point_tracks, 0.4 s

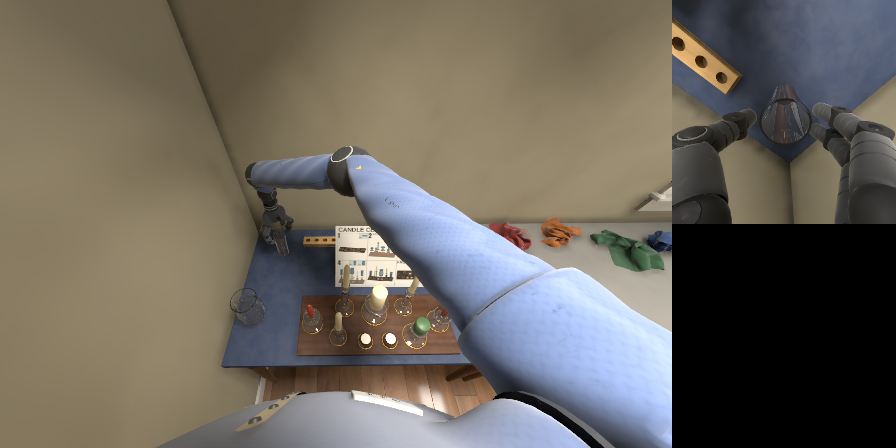R -276 50 1090, 0 68 73, -78 46 -43, 72, tips 0 -48 176, 15 47 178, -15 47 178. Base. Camera 984, 0 -68 -74
0: (273.2, 216.0, 1.002)
1: (286.4, 228.8, 1.109)
2: (269.6, 238.0, 1.070)
3: (0.000, -0.048, 0.176)
4: (0.015, 0.047, 0.178)
5: (-0.015, 0.047, 0.178)
base: (0.000, 0.000, 0.000)

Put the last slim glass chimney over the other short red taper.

0: (273.6, 217.7, 1.009)
1: (285.4, 231.0, 1.114)
2: (271.4, 238.7, 1.081)
3: (0.000, -0.040, 0.176)
4: (0.015, 0.039, 0.178)
5: (-0.015, 0.039, 0.178)
